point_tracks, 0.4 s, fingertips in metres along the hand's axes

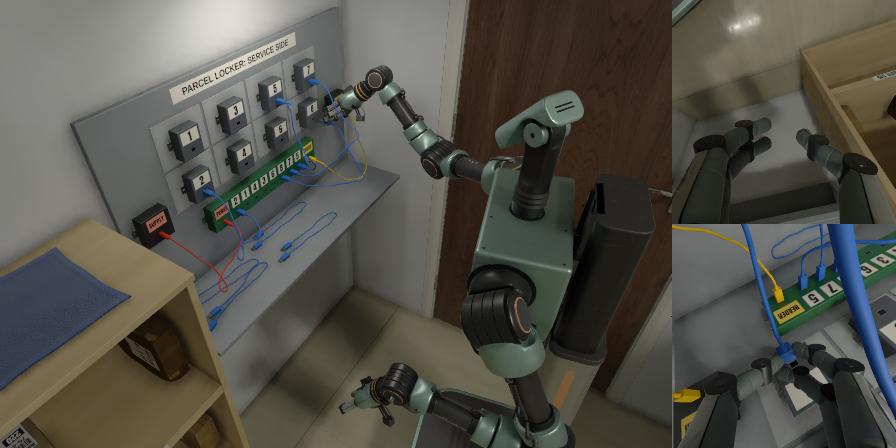R -23 -357 1610, -67 41 62, -64 10 -76, 0, tips 0 -9 143, 12 15 147, -12 -3 140. L 40 466 1235, -43 46 77, -77 26 -59, 26, tips 0 22 145, 12 -22 147, -12 -21 146. Base. Camera 1849, -5 -78 -62
0: (352.7, 98.3, 1.536)
1: (330.2, 118.6, 1.618)
2: (326.4, 118.1, 1.602)
3 thumb: (0.000, -0.009, 0.143)
4 index: (0.012, 0.015, 0.147)
5 middle: (-0.012, -0.003, 0.140)
10: (372.9, 392.5, 1.143)
11: (343.5, 405.3, 1.222)
12: (356.8, 396.8, 1.249)
13 thumb: (0.000, 0.022, 0.145)
14 index: (0.012, -0.022, 0.147)
15 middle: (-0.012, -0.021, 0.146)
base: (0.000, 0.000, 0.000)

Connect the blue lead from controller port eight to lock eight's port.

0: (351.7, 98.7, 1.535)
1: (329.2, 118.9, 1.617)
2: (325.3, 118.5, 1.602)
3 thumb: (0.000, 0.004, 0.137)
4 index: (0.012, -0.002, 0.141)
5 middle: (-0.012, -0.001, 0.142)
10: (372.7, 392.6, 1.143)
11: (343.4, 405.4, 1.222)
12: (356.7, 396.8, 1.249)
14 index: (0.012, -0.022, 0.146)
